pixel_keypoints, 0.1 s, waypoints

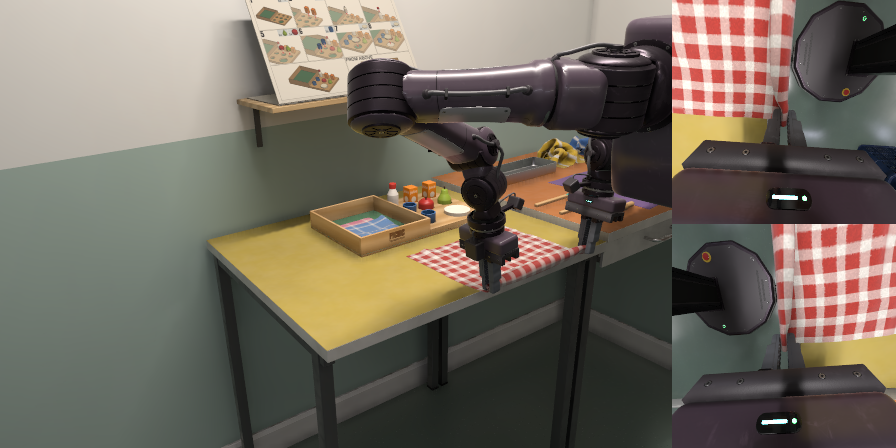R 556 51 1228, -7 96 29, -52 -28 81, 9. L 306 120 1091, 18 89 42, 51 28 -81, 9. Base. Camera 539, -6 -93 -35

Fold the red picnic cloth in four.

R758455500752536502743531498 L649508500657593502649586498 B500501500
